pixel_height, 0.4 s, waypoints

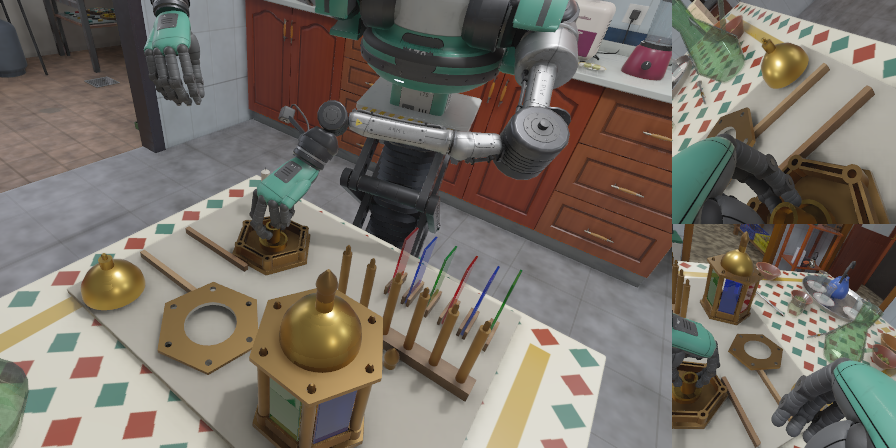R -226 270 721, 25 96 -9, 3 -10 -99, 30, tips 15 24 124, 21 69 126, 4 69 125, -12 70 122, -28 72 109. L -70 455 587, -4 100 -1, 71 4 70, 19, tips 14 -29 124, 24 -62 125, 6 -63 126, -10 -43 56, -22 -42 51. Base. Camera 515, 6 60 80, 99 -10 0

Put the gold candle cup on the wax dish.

R195093245500500500499t500501500i500500500m500500500r500500500 L272229052500500500485t501483495i499508498m500508497r500500500l501500500 B500500500
